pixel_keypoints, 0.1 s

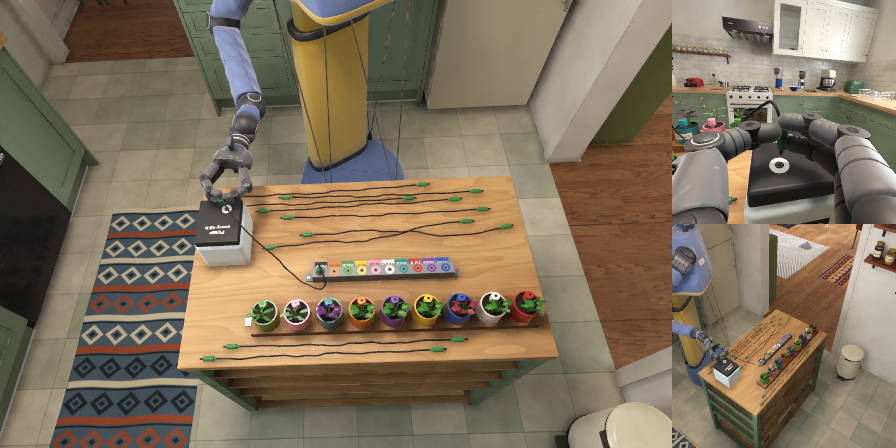R -312 -67 1201, -16 86 -48, -99 -11 12, 0, tips 0 -14 160, 15 3 160, -15 12 161. Base. Camera 2071, -4 -50 -87

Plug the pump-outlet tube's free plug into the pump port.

R397409500t500519487i500487492m500483490 B500500500
